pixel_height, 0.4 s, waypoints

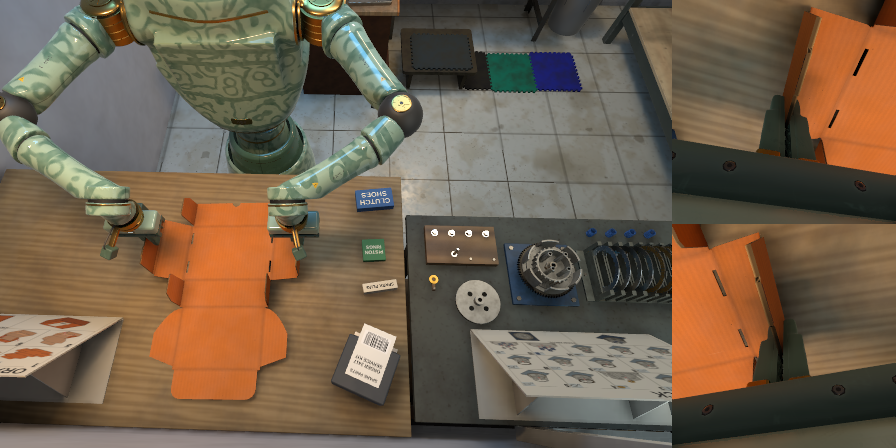R -460 908 370, 0 100 0, -100 0 1, 2. L -102 908 368, 1 100 0, -100 1 1, 2. Base. Camera 984, -1 91 41, 100 1 0

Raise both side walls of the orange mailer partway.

R155237092500500500498 L291237092500499501498 B500500500
